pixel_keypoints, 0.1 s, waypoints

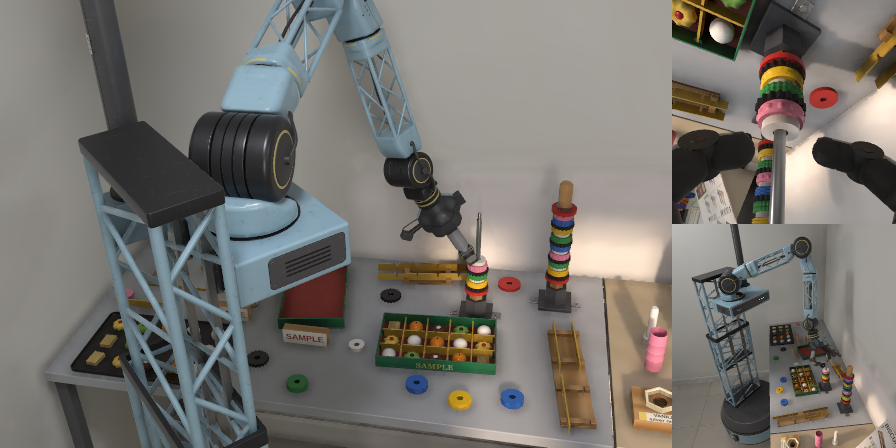R 307 62 1913, 54 65 53, -23 -49 84, 41, tips 0 -34 158, 30 120 162, 0 31 161, -30 122 159. Base. Camera 2009, -6 -86 -51

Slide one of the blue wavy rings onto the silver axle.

R603487501632549499622527502t500500500i500503497m500500500r500503498 B500500500
